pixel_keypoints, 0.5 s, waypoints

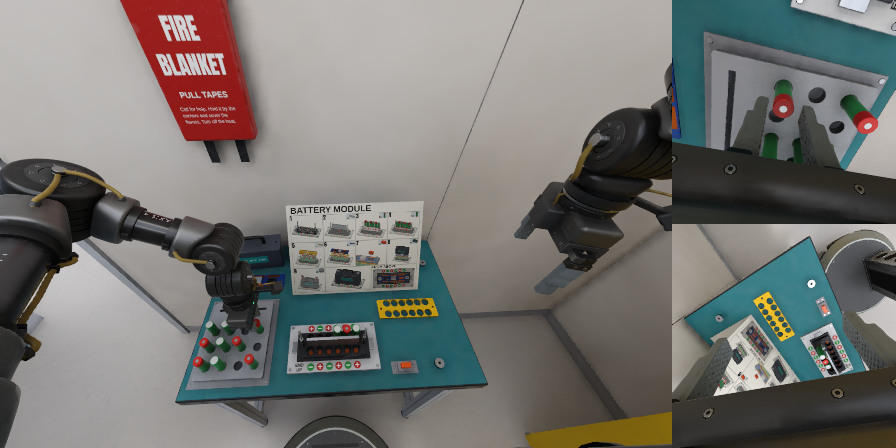R 344 58 414, 0 71 70, -25 68 -69, 110. L -222 262 644, 0 71 70, 4 70 -71, 32. Base. Head -2 45. Camera 708, 0 -71 -70

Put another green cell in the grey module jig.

R744470500 L407614516417660515421632514 B500500500
